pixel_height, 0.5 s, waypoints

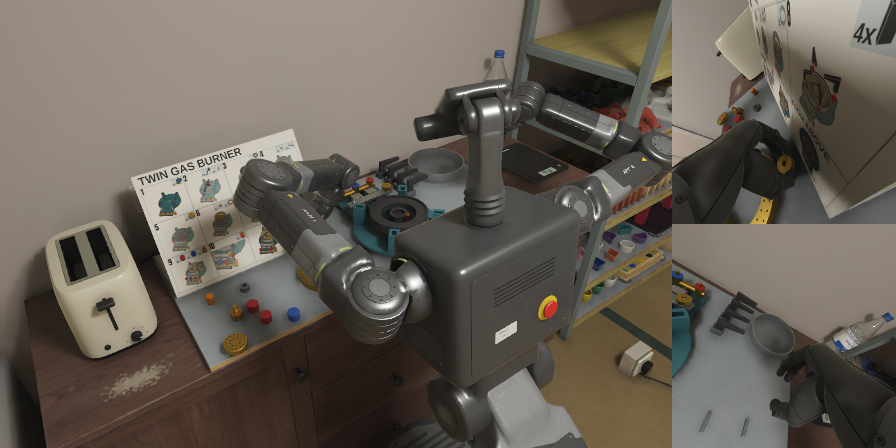R 378 679 1229, 0 100 0, -30 0 95, 33, tips 15 23 124, 24 71 126, 7 71 125, -10 40 66, -21 40 59. L -116 814 1033, 0 100 0, 85 0 53, 20, tips 15 -30 124, 23 -64 125, 6 -66 125, -10 -40 64, -21 -39 58. Base. Camera 847, -3 59 81, 100 5 0

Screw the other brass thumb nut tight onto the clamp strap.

R486155169500500500499t499500500m500500500r500500500l499500499 L306236062500500500485t501486497i499507498m500508498r500500494l501499496 B500500500
